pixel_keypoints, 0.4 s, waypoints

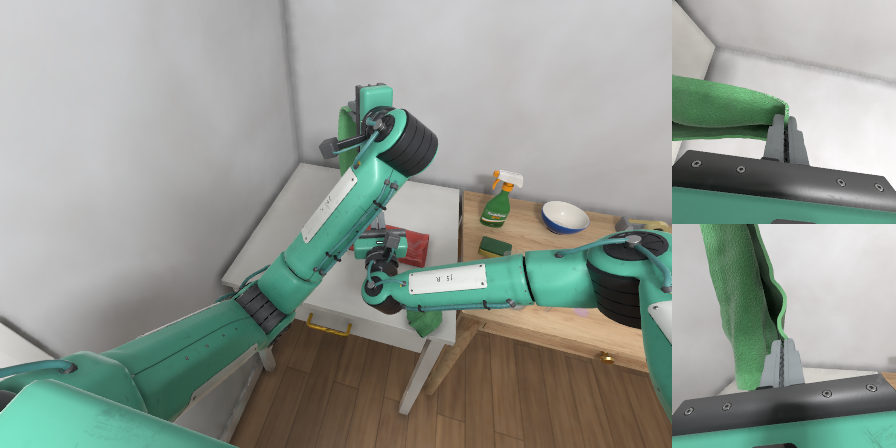R 94 -35 741, 0 -82 57, 100 -5 -6, 2. L 36 -220 603, -27 -52 81, -5 -83 -56, 3. Base. Head 16 44. Camera 1587, 0 -72 -70

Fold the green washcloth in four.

R542542461531477474538475472 L505354489492323500492337494 B500500500 E501500
